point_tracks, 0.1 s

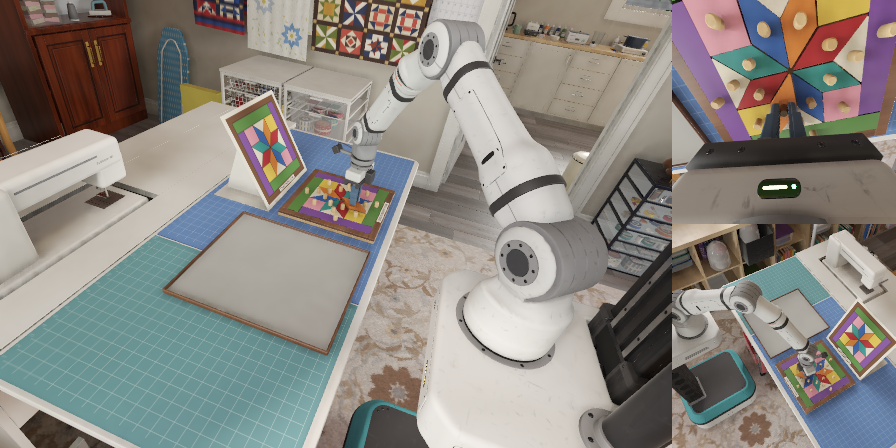R 58 -77 1146, -13 79 60, 46 -49 74, 11. Base. Camera 662, 12 -80 -59
0: (359.8, 164.8, 1.074)
1: (351.2, 200.7, 1.134)
2: (355.4, 196.3, 1.158)
base: (0.000, 0.000, 0.000)

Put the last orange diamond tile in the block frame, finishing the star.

0: (359.5, 165.8, 1.076)
1: (351.8, 200.9, 1.141)
2: (354.5, 198.0, 1.156)
